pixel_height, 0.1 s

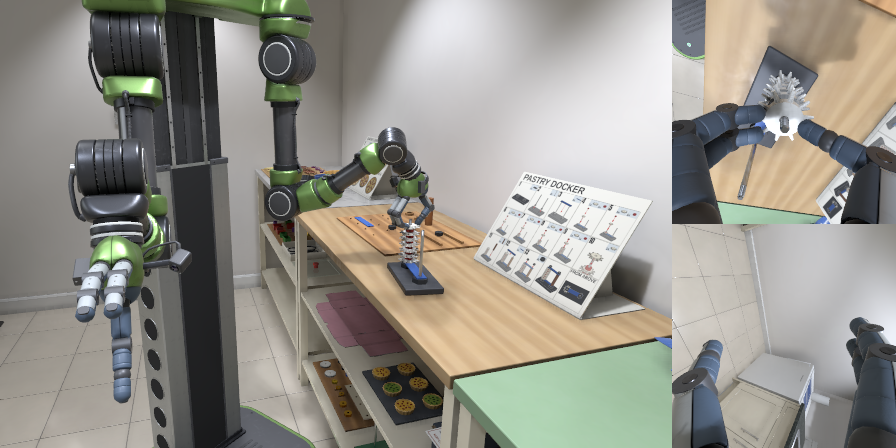R -227 255 432, 28 45 -85, 14 -89 -43, 126, tips 0 -75 146, 12 74 147, -12 74 147. L 208 345 1235, 2 100 1, 86 -2 50, 30, tips 0 21 130, 12 -25 131, -12 -26 130. Base. Camera 482, 0 26 96, 100 -1 0

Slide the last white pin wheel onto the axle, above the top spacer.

R111350227i500500500m500500500 L411227135499500502485t500496498i500503499m500504499 B500500500
